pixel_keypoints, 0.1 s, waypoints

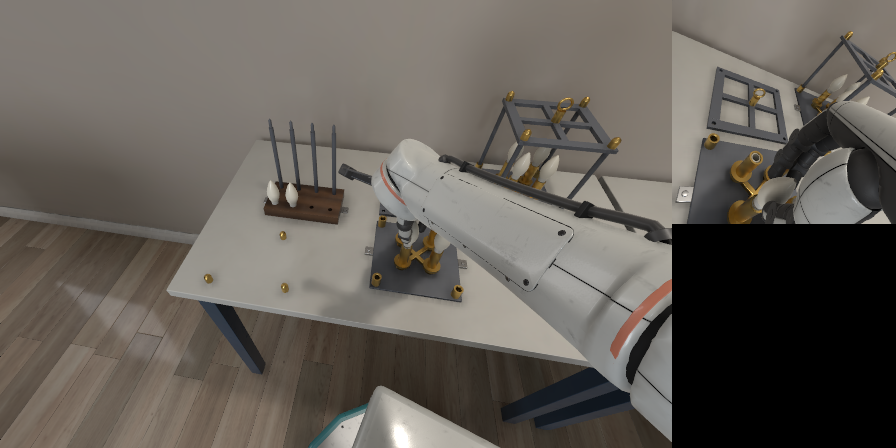R 167 11 661, 2 63 78, 60 -63 49, 23, tips 22 43 176, 34 88 178, 9 87 177, -14 61 79, -31 59 72. Base. Head 27 49. Camera 1488, 0 -65 -76

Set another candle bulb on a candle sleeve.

R583447507569510514579503492t504514496i497488496m500496498r500500500l501500500
